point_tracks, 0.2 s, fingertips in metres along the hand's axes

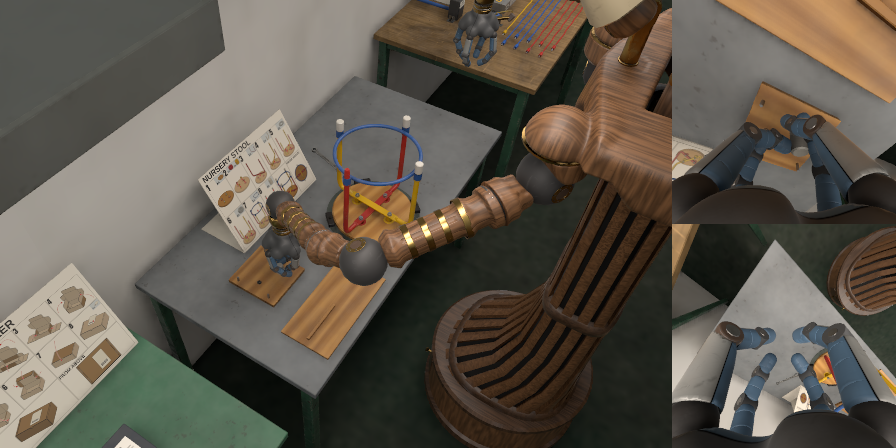R 474 -578 2087, -1 66 75, -57 62 -54, 40, tips 0 -30 179, 30 0 179, 0 30 179, -30 0 179. L -155 132 1887, 0 66 75, 63 59 -51, 32, tips 0 6 179, -16 -12 154, 0 -45 179, -9 27 173. Base. Camera 1579, 1 -66 -75
0: (477.5, 25.6, 1.997)
1: (475.1, 52.8, 2.103)
2: (467.3, 60.8, 2.071)
3 thumb: (0.000, -0.030, 0.179)
4 index: (0.030, 0.000, 0.179)
5 middle: (0.000, 0.030, 0.179)
6 ring: (-0.030, 0.000, 0.179)
10: (283.2, 240.9, 1.796)
11: (290.6, 270.3, 1.874)
12: (280.9, 260.0, 1.900)
13 thumb: (0.000, 0.006, 0.179)
14 index: (-0.016, -0.012, 0.154)
15 middle: (0.000, -0.045, 0.179)
16 ring: (-0.009, 0.027, 0.173)
base: (0.000, 0.000, 0.000)

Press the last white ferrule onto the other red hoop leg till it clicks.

0: (477.6, 25.6, 1.997)
1: (475.1, 52.8, 2.103)
2: (467.3, 60.9, 2.071)
10: (286.0, 236.7, 1.808)
11: (293.9, 265.7, 1.886)
12: (283.0, 256.3, 1.911)
13 thumb: (0.000, 0.007, 0.179)
14 index: (-0.026, 0.000, 0.142)
16 ring: (0.005, 0.013, 0.166)
